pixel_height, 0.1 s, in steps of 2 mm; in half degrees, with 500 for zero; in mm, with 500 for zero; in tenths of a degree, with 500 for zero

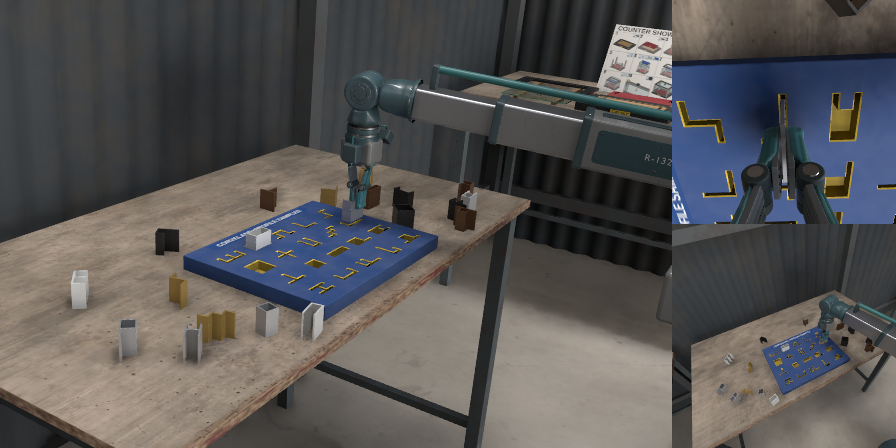R 79 539 1554, 0 100 0, 84 0 -55, 2. Base. Camera 1465, 2 36 93, 100 -6 0

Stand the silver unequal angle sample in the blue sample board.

R356200462500500500499 B500500500
